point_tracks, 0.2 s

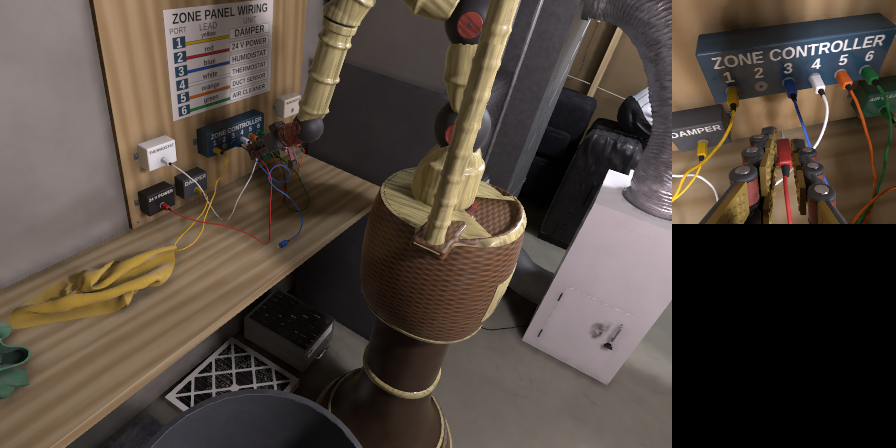R -247 -227 1409, -62 10 78, 71 -35 62, 13. Base. Camera 1738, 12 -81 -58
0: (275.4, 140.2, 1.316)
1: (250.8, 150.9, 1.399)
2: (259.4, 148.3, 1.420)
base: (0.000, 0.000, 0.000)

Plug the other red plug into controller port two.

0: (266.9, 137.7, 1.345)
1: (241.6, 149.1, 1.421)
2: (246.3, 147.2, 1.435)
